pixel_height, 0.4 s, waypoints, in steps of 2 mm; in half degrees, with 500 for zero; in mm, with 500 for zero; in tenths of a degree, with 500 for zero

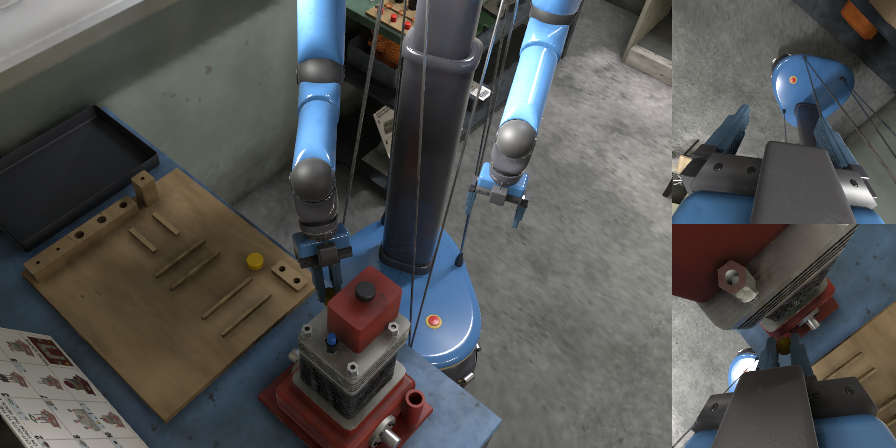R 8 1062 697, 13 90 -42, -95 0 -30, 20. L 365 1148 961, 0 100 0, -93 0 36, 94. Base. Camera 2040, 2 78 63, 100 -2 0

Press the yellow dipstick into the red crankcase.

R328298476499500500480 L492212446500500500500
